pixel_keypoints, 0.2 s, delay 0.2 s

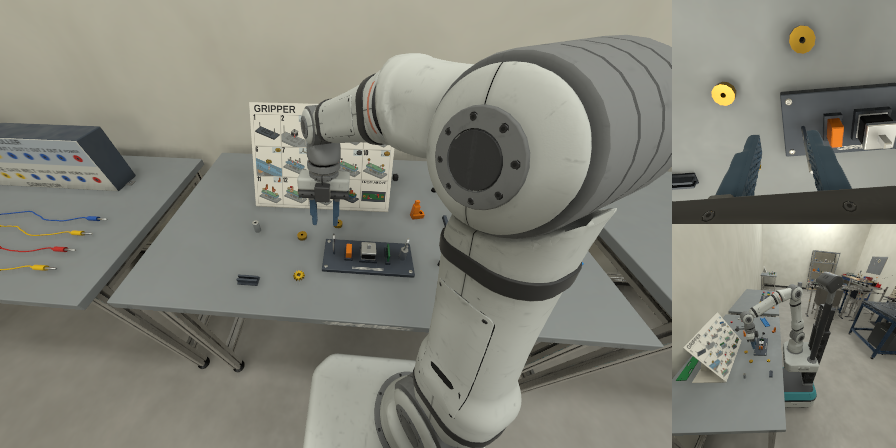R -27 -11 593, -1 80 60, 100 5 -5, 40. Base. Camera 524, 0 -68 -73

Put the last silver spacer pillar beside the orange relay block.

R445430546440489554462491555 B500500500
